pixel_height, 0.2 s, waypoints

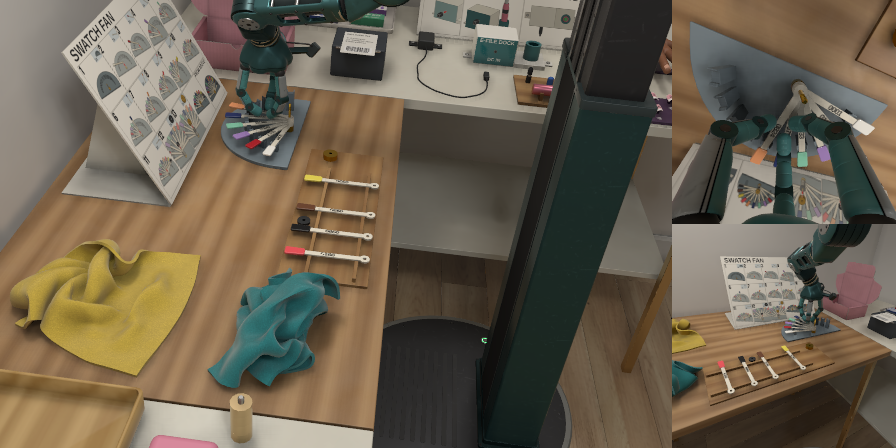R -91 717 1326, 0 100 0, -28 0 -96, 16, tips 0 -19 152, 13 8 151, -13 8 151. Base. Camera 766, 4 60 80, 100 -7 0

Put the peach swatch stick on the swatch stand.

R265101065500499500501i500500500m500500500 B500500500
